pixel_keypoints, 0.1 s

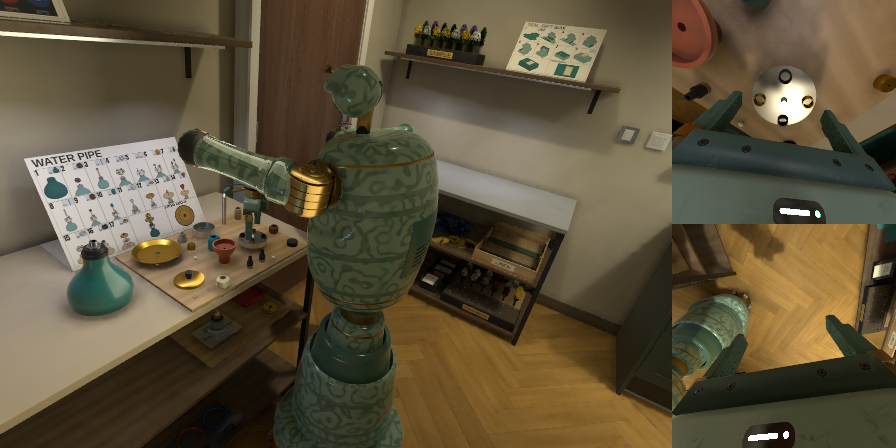R 254 -178 1655, -13 89 44, 54 -31 78, 110. L -285 14 1327, -13 89 44, 5 -44 90, 110. Base. Camera 716, 13 -89 -44

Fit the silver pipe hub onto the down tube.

R563397500 L418458501 B500500500
